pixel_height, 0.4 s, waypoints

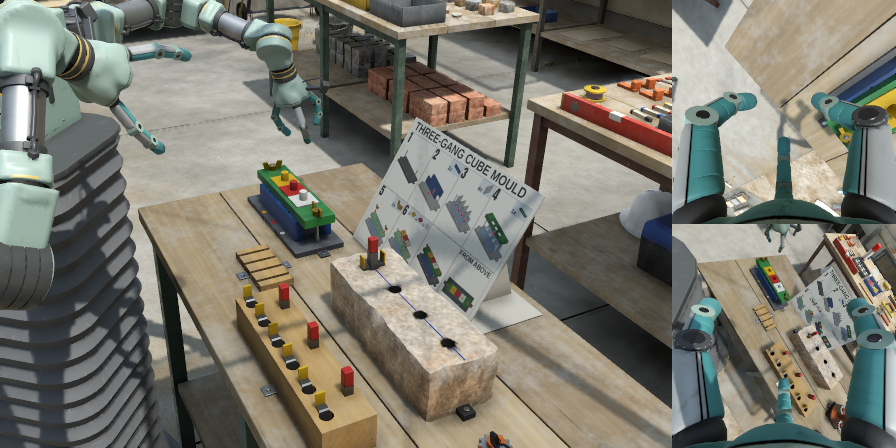R -279 365 1042, 38 58 72, 89 -2 -46, 142, tips 0 -82 147, 71 41 147, -71 41 147. L -78 672 1684, 25 95 18, 23 12 -96, 70, tips 0 43 147, 37 -22 146, -37 -22 147. Base. Camera 831, 0 49 87, 100 0 0

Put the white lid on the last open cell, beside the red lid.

R147096466500500500500 L302118154504492498501t500499500i500500500m499500500 B500500500
